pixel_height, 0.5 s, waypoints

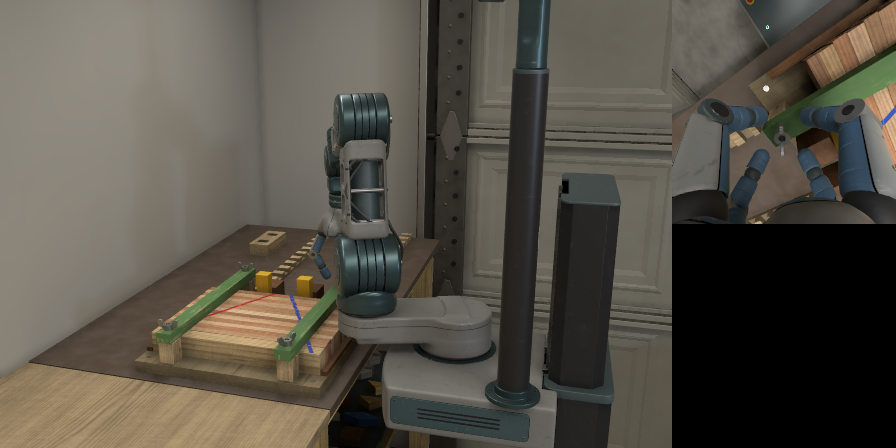R 10 568 1589, 1 100 0, -99 1 11, 58, tips 0 -39 157, 38 0 156, 0 38 157, -39 0 157. Base. Camera 679, 0 27 96, 100 1 0

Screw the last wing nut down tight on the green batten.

R354266121500498500504t500498501i502500501m500502501r499500501 B500500500
